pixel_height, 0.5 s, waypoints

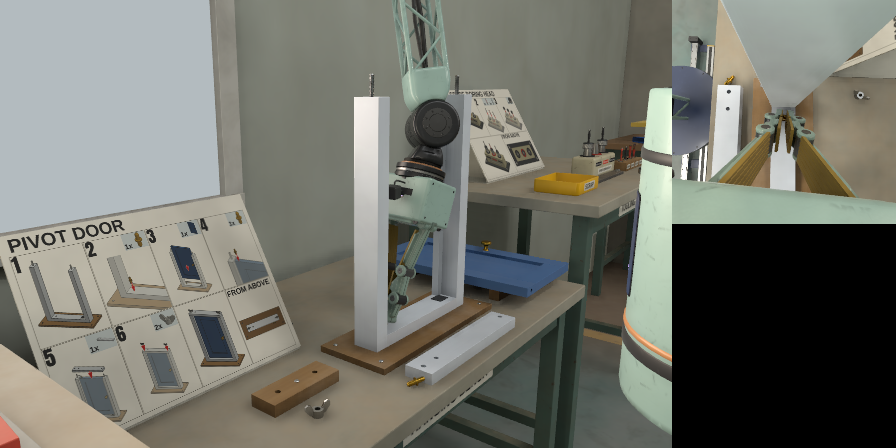R 87 387 986, -25 94 -23, -67 0 74, 6. Base. Camera 455, 0 23 97, 100 1 0

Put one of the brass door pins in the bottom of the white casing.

R385311062500500500494
